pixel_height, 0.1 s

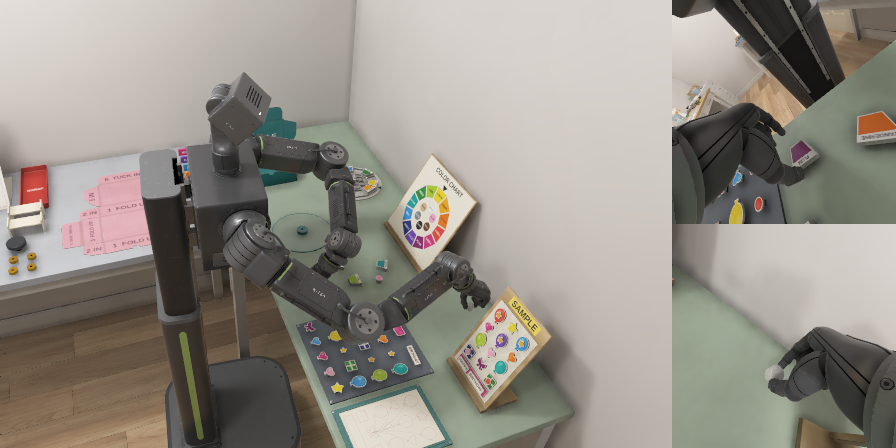R 432 1200 1129, -1 100 0, 96 1 26, 9, tips 14 23 104, 13 52 105, 5 38 53, -8 36 47, -19 35 43. L -21 1226 1168, -1 100 0, 90 0 43, 33, tips 12 -8 104, 12 -71 105, 5 -36 62, -8 -34 55, -18 -33 50. Base. Camera 1265, 3 64 77, 100 -5 0

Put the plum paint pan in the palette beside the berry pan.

R470303065500500500491t501512497i502489497m500500500r500500500l500499501 L307295036500500500499t500498500i500501500m500500500r500500500l500500500 B500500500
